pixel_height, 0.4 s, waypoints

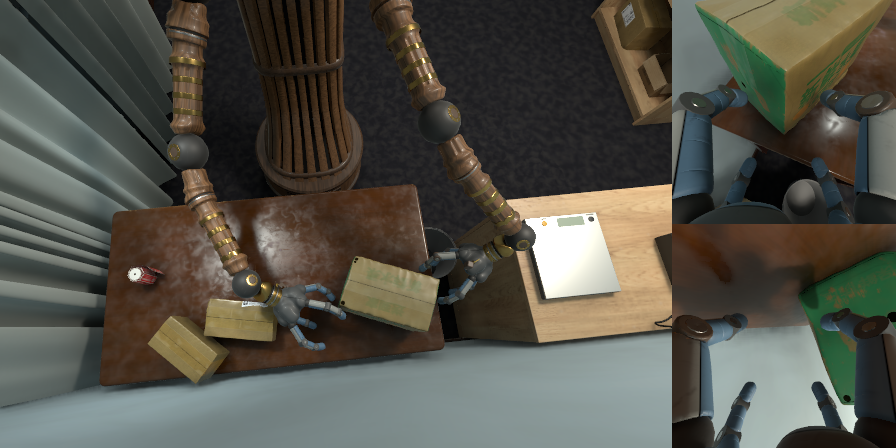R -29 1163 27, 79 51 -35, 58 -80 17, 140, tips 0 -80 179, 80 0 179, 0 80 179, -80 0 179. L 345 1174 156, -68 64 -35, -73 -55 42, 139, tips 0 80 179, 79 0 179, 0 -79 179, -79 0 179. Camera 1267, 0 96 28, 100 0 0

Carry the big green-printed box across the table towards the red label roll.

R324319104500500500499t500500500i500500500m500500500r500500500 L438278095500500500501t500500499i500500500m500499500r499500500
